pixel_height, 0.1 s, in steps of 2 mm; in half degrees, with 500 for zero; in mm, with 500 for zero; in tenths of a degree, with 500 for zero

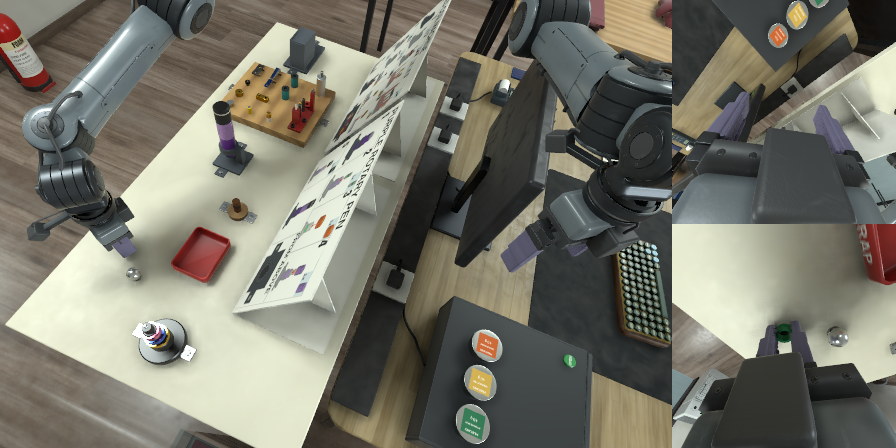R -350 716 346, 0 100 0, 69 1 -72, 22. L 336 429 228, 0 100 0, -96 0 -28, 94. Base. Camera 1610, 10 86 51, 99 -11 0

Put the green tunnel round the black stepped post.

R119240458500500500479 B500500500
